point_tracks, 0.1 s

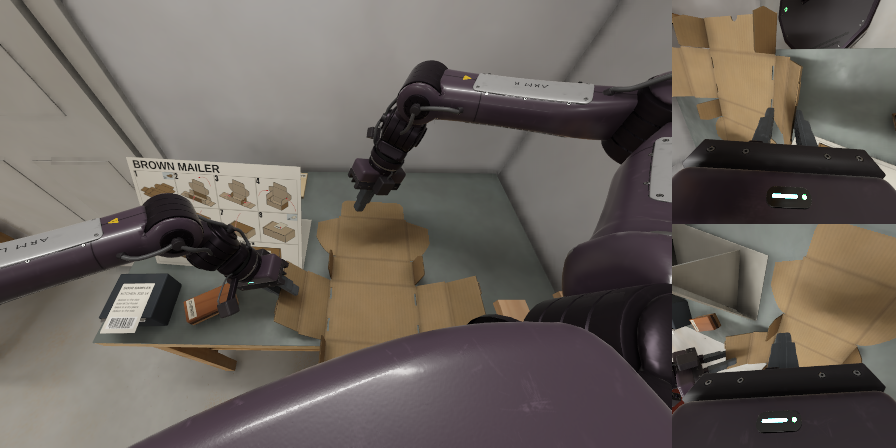R 58 -45 620, -33 63 70, 89 -4 45, 0. L -110 149 574, 47 54 70, -88 21 42, 28. Base. Head -20 54. Camera 670, 0 -58 -81
0: (381.1, 165.1, 0.536)
1: (355.2, 204.5, 0.616)
2: (362.2, 204.4, 0.625)
10: (248.2, 266.8, 0.491)
11: (277.6, 290.5, 0.585)
12: (294.6, 288.2, 0.564)
base: (0.000, 0.000, 0.000)
head: (-0.351, 0.948)

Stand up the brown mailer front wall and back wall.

0: (381.2, 165.1, 0.536)
1: (355.3, 204.4, 0.616)
2: (362.3, 204.4, 0.625)
10: (236.2, 259.2, 0.468)
11: (268.6, 285.3, 0.562)
12: (286.2, 282.4, 0.542)
